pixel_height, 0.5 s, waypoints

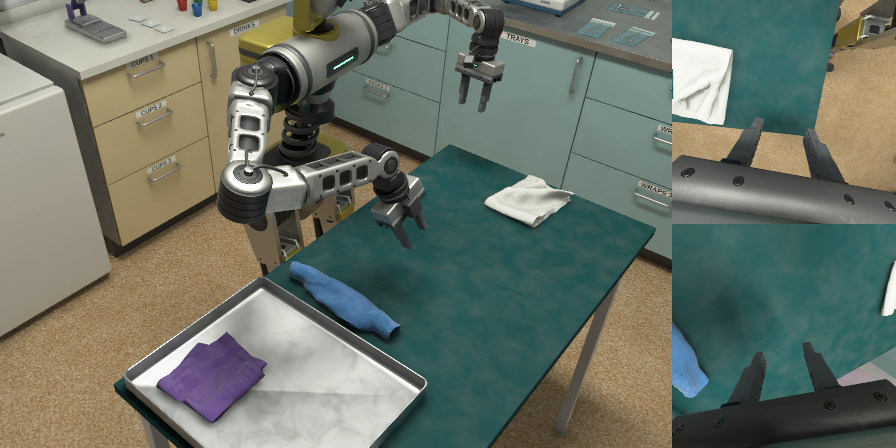R 171 875 1087, 40 91 8, 61 -33 72, 46. L 355 800 1529, -7 99 -7, -69 1 72, 51. Base. Camera 1003, 0 62 79, 100 -1 0

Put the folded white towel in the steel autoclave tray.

R471204108498501493500 L471102203500500500500 B500500500
